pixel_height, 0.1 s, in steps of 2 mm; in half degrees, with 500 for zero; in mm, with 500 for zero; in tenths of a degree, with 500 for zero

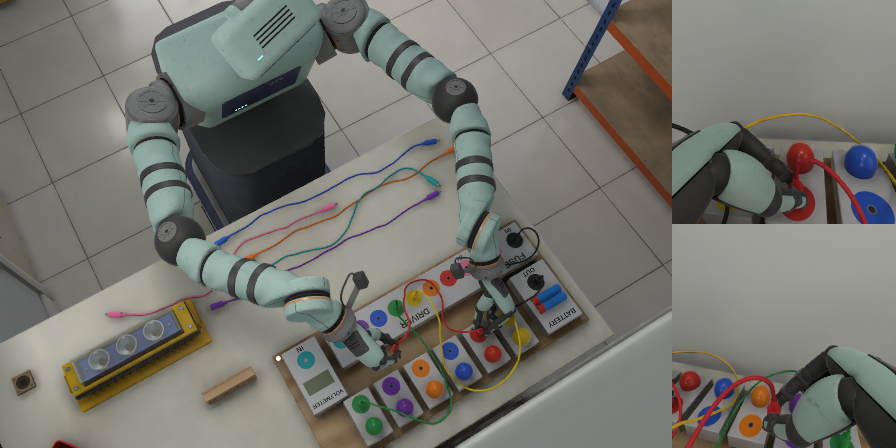R 87 1192 268, 59 78 22, 34 0 -94, 1, tips 11 29 104, 13 49 105, 5 37 55. L 262 1276 321, -34 78 -52, -86 -4 50, 1, tips 12 -28 106, 14 -46 106, 6 -37 53. Base. Camera 2180, -1 92 39, 100 1 0

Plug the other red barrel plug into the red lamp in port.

R394346494500500500499t502506498i501494498m500500500 L482330451500500500499t503472488i504526487m500500501 B500500500
